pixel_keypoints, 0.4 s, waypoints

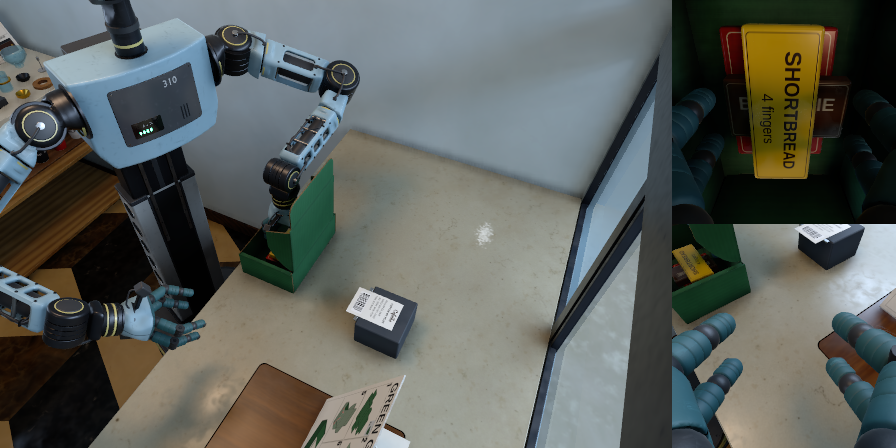R -294 182 966, 77 5 63, 46 65 -61, 64, tips 19 -40 131, 19 40 131, -19 40 131, -19 -40 131. L -127 36 1280, 0 68 73, -89 -33 30, 92, tips 19 54 131, 19 -54 131, -19 -54 131, -19 54 131. Base. Camera 1024, 0 -68 -73

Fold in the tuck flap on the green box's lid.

R292639500t500500501i500500500m500501499r500500500 L420435444413474450435494455t500479500i500519500m500518500r500481500 B500500500
